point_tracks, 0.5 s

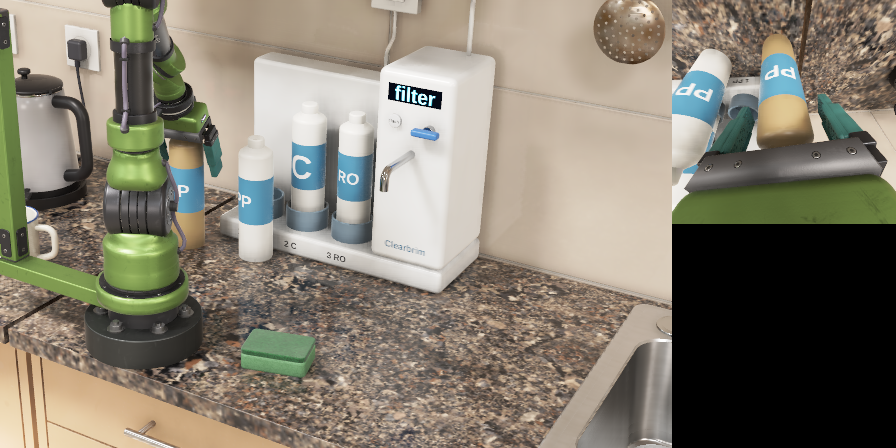R -250 -105 1905, 9 69 72, -95 -16 28, 90. Camera 831, 3 -91 -40
0: (174.0, 107.6, 1.819)
1: (217.5, 166.3, 1.890)
2: (158.9, 156.7, 1.921)

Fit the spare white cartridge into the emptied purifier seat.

0: (170.3, 84.7, 1.793)
1: (214.5, 145.0, 1.864)
2: (155.2, 135.7, 1.895)
